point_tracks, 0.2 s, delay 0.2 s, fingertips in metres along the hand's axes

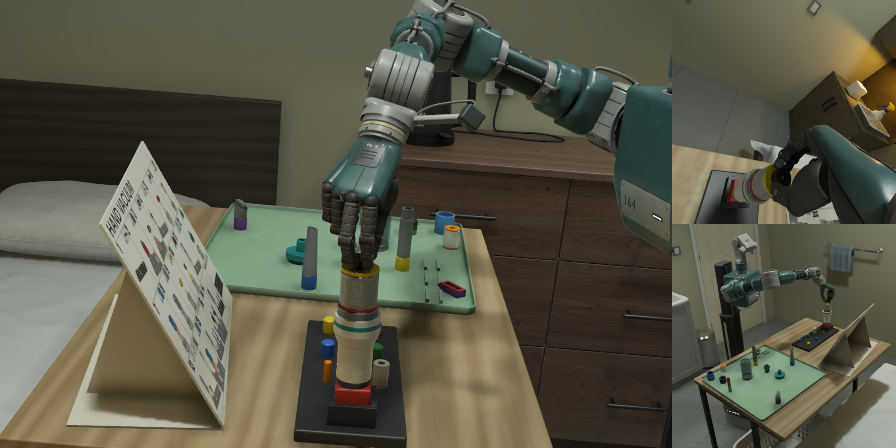R 36 38 1136, -8 95 30, -41 25 -88, 18, tips 15 30 124, 23 60 125, 6 64 126, -10 40 62, -21 40 56. Base. Camera 615, 7 -95 -31
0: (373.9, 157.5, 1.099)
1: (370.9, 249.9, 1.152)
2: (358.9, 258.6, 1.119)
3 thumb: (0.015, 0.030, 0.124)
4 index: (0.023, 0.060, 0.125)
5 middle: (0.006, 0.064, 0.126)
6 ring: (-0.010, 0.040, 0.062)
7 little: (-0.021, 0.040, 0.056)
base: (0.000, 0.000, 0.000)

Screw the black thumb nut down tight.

0: (374.0, 156.6, 1.098)
1: (374.4, 253.0, 1.138)
2: (357.1, 254.2, 1.129)
3 thumb: (0.017, 0.045, 0.119)
4 index: (0.022, 0.055, 0.123)
5 middle: (0.006, 0.053, 0.121)
6 ring: (-0.010, 0.041, 0.058)
7 little: (-0.020, 0.041, 0.054)
